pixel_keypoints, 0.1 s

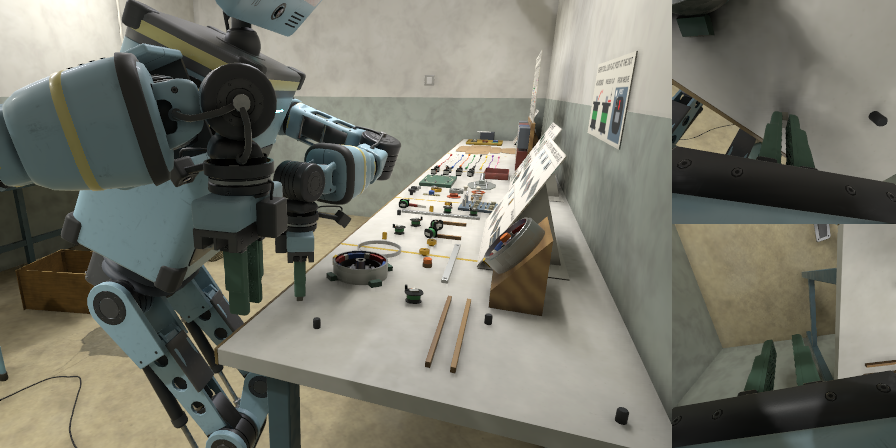R -99 81 495, -1 96 29, 28 -27 92, 21. L -69 123 860, -2 96 28, 11 28 -95, 7. Base. Camera 385, 0 -96 -28

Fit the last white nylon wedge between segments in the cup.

L463501499463595502463588495 B500500500
